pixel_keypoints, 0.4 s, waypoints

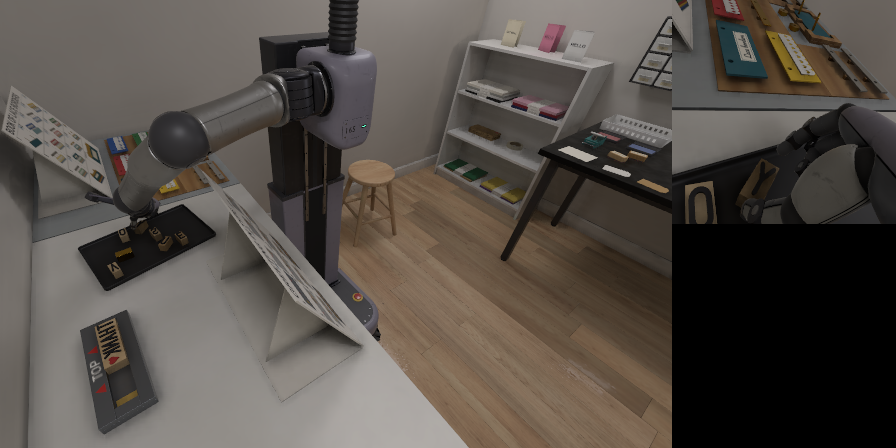R -549 -11 891, -50 64 59, 11 -62 77, 29, tips 12 11 104, 13 68 105, 6 37 62, -9 34 55. Base. Camera 1416, 4 -78 -63

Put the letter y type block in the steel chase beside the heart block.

R311455511302505515309492505t500506500i500495500m500500499r500500500 B500500500
